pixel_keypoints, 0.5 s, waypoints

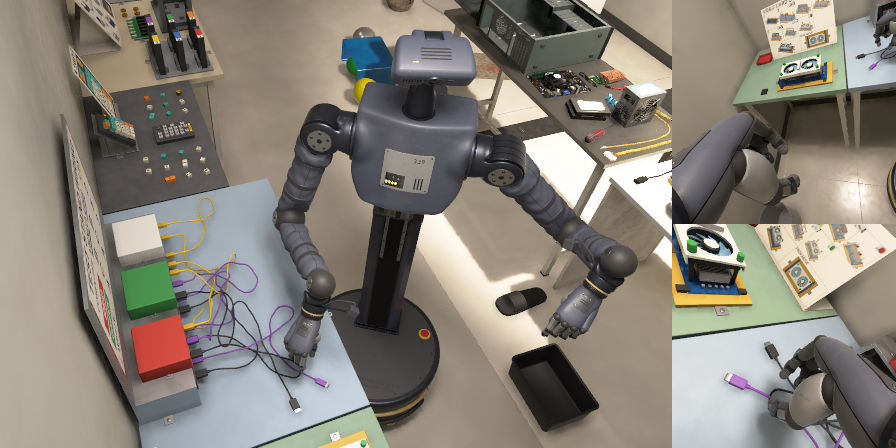R -74 357 1490, 0 69 72, -48 63 -61, 15, tips 15 25 124, 15 69 125, 7 43 74, -10 40 66, -22 39 59. L 507 242 1348, -21 57 80, 61 -56 56, 16, tips 15 -25 124, 15 -70 125, 6 -43 74, -10 -40 66, -21 -39 60. Base. Camera 1423, 5 -67 -74

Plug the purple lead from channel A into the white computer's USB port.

R473684515478710516472730512t500500501i500500500m500500500r500500500l500500500 L738616500714641502707659499t500500500i500500500m500500500r500500500l500500500 B500500500
